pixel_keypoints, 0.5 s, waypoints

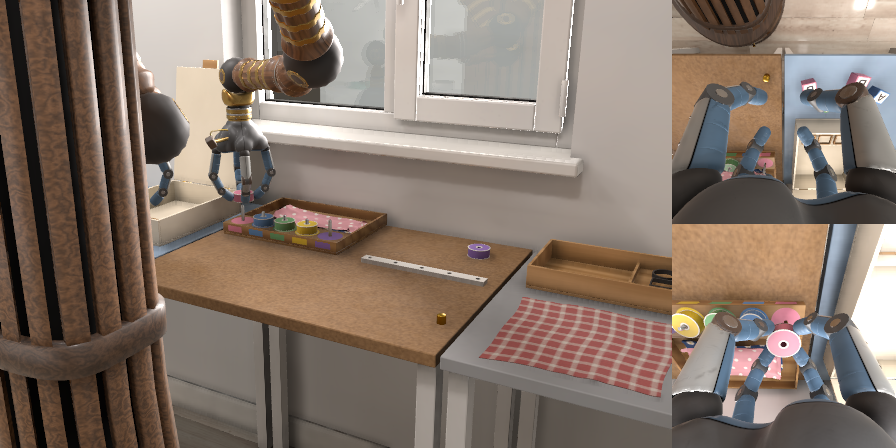R -226 -75 1748, 1 95 30, -26 -28 92, 44, tips 0 -32 178, 32 0 178, 0 32 178, -32 0 178. L -433 -54 1529, 0 95 30, -96 8 -25, 70, tips 0 45 179, 45 0 178, 0 -45 179, -45 0 179. Base. Camera 560, 0 -95 -30

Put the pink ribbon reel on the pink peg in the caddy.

R402382501406459505403451498t500511495i485500493m500484493r516500493 L292378500275463500321459500t500501500i499500500m500500500r500500500 B501501500
